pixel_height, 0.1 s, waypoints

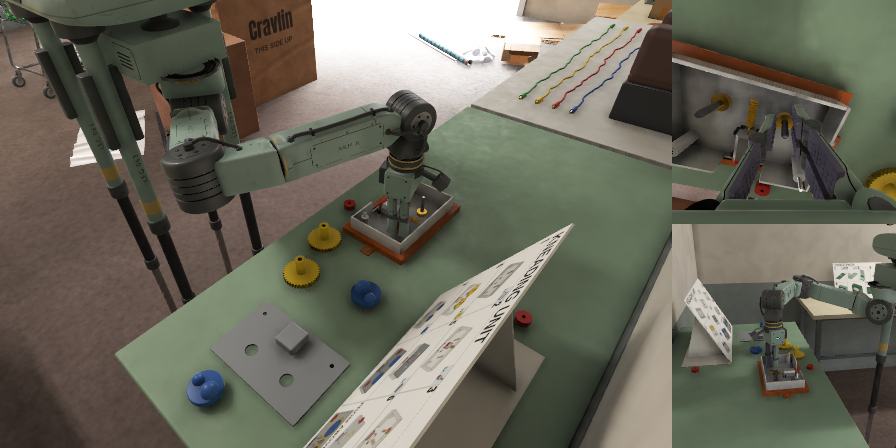R 116 588 667, 0 100 0, -45 0 -89, 19. Base. Camera 622, -2 66 75, 100 3 0

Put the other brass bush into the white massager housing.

R399225026499500499492 B500500500
